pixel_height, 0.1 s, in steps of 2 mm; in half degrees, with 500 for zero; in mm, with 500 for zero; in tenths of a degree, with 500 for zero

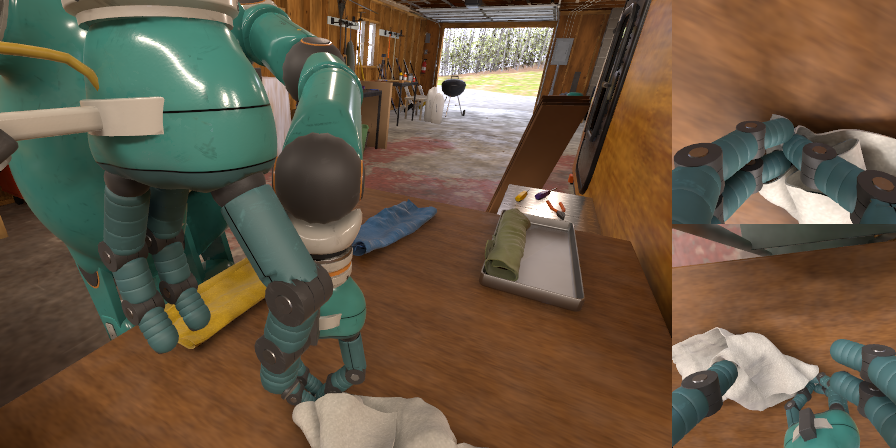R -56 136 150, 8 100 -5, -84 9 54, 60, tips 0 -39 146, 12 37 147, -12 38 147. L -11 320 275, 0 100 -1, 99 0 -13, 0, tips 0 8 145, 12 -2 146, -12 -3 146. Base. Camera 1138, 1 41 91, 100 -3 0

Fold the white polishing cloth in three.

R222336501500500500501t500500500i500500500m500500500 L315392407500500500501t500471481i500521487m500520488 B500500500
